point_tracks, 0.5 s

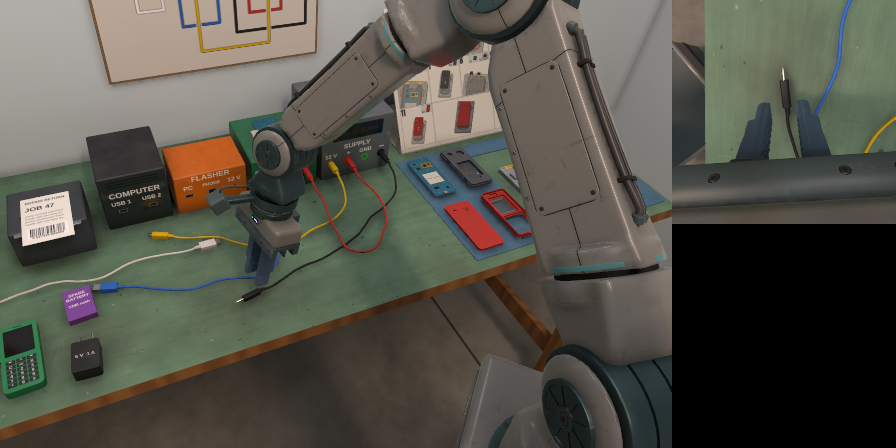R -125 75 880, -25 80 55, -57 -58 58, 22. Base. Camera 718, 5 -73 -68
0: (270.2, 208.6, 0.814)
1: (262.7, 278.8, 0.868)
2: (249.7, 262.1, 0.892)
base: (0.000, 0.000, 0.000)

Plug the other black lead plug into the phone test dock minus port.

0: (267.8, 214.2, 0.815)
1: (261.6, 284.4, 0.868)
2: (248.1, 268.0, 0.892)
